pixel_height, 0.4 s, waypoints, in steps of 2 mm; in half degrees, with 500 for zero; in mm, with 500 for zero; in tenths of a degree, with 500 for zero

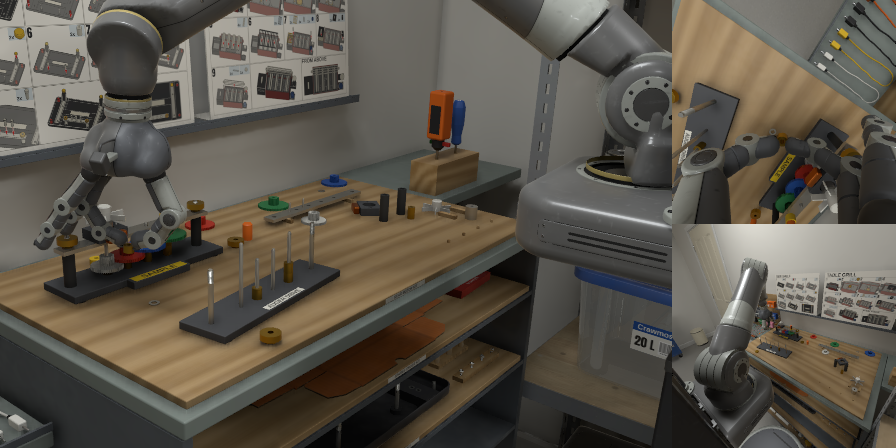R -271 378 1011, -6 100 1, -98 -6 18, 6, tips 0 -18 158, 30 107 171, 0 12 160, -30 107 171. Base. Camera 1375, 1 32 95, 100 -4 0

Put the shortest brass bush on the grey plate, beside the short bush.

R204224513499505499494t500506496i500494503m500490494r500496502 B500500500
